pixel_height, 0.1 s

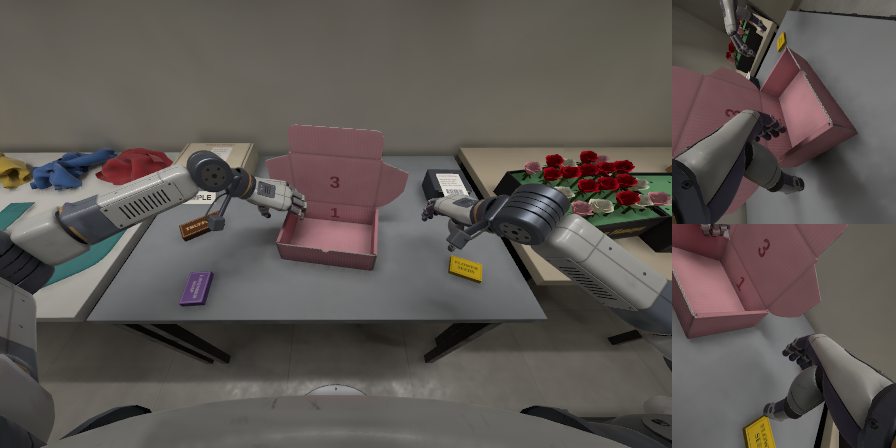R 252 439 348, 9 99 13, -39 -9 92, 81, tips 15 -1 124, 21 95 125, 4 95 125, -12 95 122, -28 96 107. L -143 465 426, 2 93 35, -100 1 2, 77, tips 15 -2 125, 21 -94 126, 4 -94 126, -12 -96 122, -28 -96 107. Base. Head 0 50. Camera 562, 0 76 65, 100 0 0

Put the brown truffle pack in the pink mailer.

R451235120496530505500t501499500i500500500r500500500l500501500 L273210113493476495504t500503500i500499500m500499500r500500500l500500500 B500500500 E499500
